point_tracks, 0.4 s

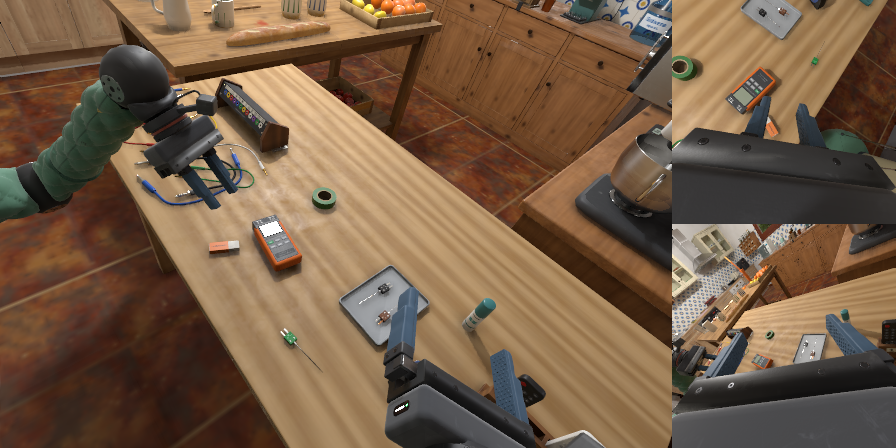R 121 110 347, 25 -53 81, 82 56 12, 110. L -198 -51 598, 45 77 46, -44 63 -64, 36. Camera 622, 16 -66 -73
0: (461.0, 463.8, 0.250)
1: (403.4, 298.3, 0.340)
2: (504.4, 365.8, 0.355)
10: (174.5, 131.6, 0.543)
11: (209.3, 203.1, 0.580)
12: (230.6, 184.2, 0.616)

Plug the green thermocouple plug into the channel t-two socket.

0: (461.2, 464.1, 0.250)
1: (403.5, 298.4, 0.339)
2: (504.7, 365.8, 0.354)
10: (221.8, 178.0, 0.511)
11: (239.0, 250.8, 0.562)
12: (261.6, 230.0, 0.597)
